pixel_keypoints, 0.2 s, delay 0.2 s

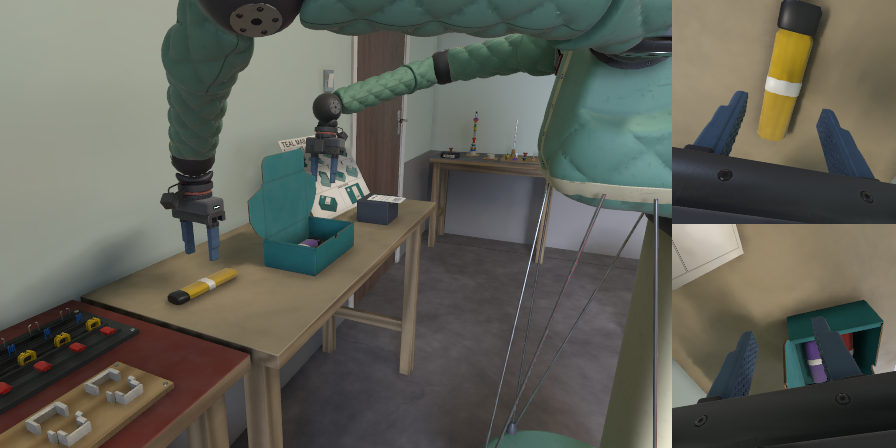R -38 -138 1301, -6 99 13, 91 11 -41, 50. L -290 59 926, 0 95 30, -85 -16 50, 64. Base. Camera 1202, 0 -96 -30

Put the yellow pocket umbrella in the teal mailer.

R489371500 L362480509 B500500500
